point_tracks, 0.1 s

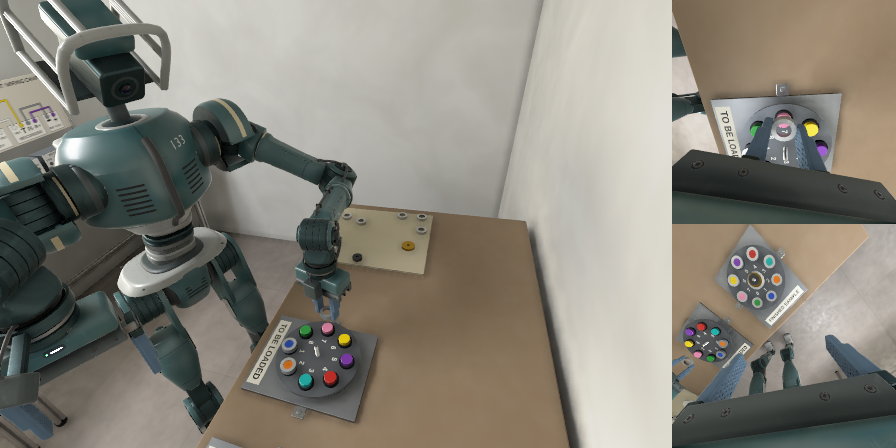R -283 203 417, 9 82 56, -78 41 -47, 110. L -20 191 769, 8 82 57, 82 27 -51, 32. Base. Camera 1542, -9 -82 -56
0: (44.5, 326.5, 0.349)
1: (155.7, 359.0, 0.448)
2: (36.6, 428.4, 0.386)
10: (320.5, 268.7, 0.701)
11: (335.8, 313.5, 0.755)
12: (317.0, 304.4, 0.782)
base: (0.000, 0.000, 0.000)

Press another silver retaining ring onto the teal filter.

0: (44.3, 326.9, 0.349)
1: (155.6, 359.2, 0.448)
2: (36.6, 428.6, 0.386)
10: (309.9, 288.1, 0.658)
11: (325.2, 333.3, 0.715)
12: (309.3, 324.9, 0.736)
